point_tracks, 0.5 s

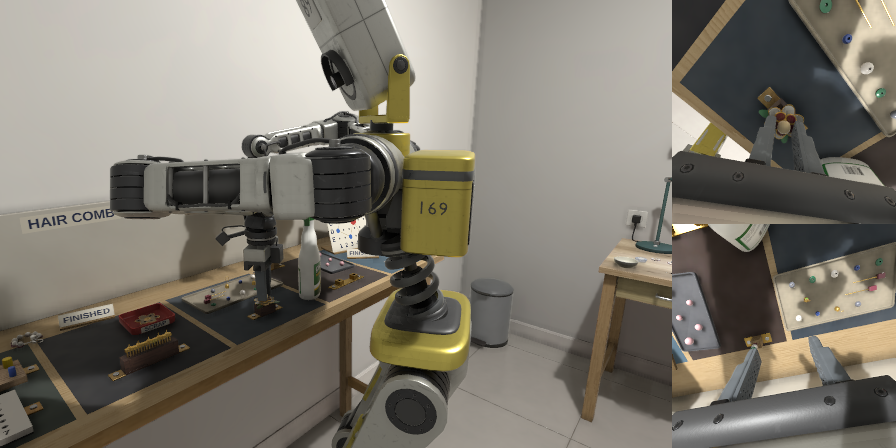R -208 -1 1101, 1 97 24, -67 18 -72, 59. L -164 157 912, 1 97 24, 13 -24 96, 21. Base. Camera 417, 0 -97 -24
0: (257.1, 179.2, 1.072)
1: (270.7, 220.1, 1.129)
2: (247.4, 225.3, 1.072)
10: (260.5, 241.2, 0.883)
11: (265.8, 288.1, 0.932)
12: (260.4, 295.4, 0.893)
base: (0.000, 0.000, 0.000)

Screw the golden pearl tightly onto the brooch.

0: (257.0, 179.0, 1.072)
1: (270.7, 220.0, 1.129)
2: (247.4, 225.1, 1.072)
10: (260.6, 241.2, 0.884)
11: (256.7, 289.7, 0.924)
12: (270.0, 293.7, 0.902)
